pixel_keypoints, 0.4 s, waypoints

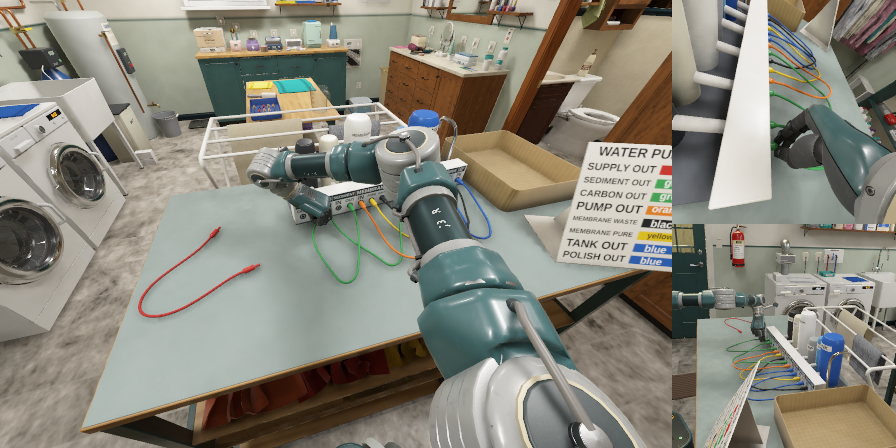R -52 -13 720, 1 61 79, 100 5 -5, 0, tips 15 39 125, 23 54 126, 6 53 126, -10 43 56, -22 42 51. Base. Head -36 43. Camera 1380, 0 -73 -68

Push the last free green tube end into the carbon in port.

R480449501480493500484492502t505537480i496479491m498481488r500500500l501499501 B500500500 E500500
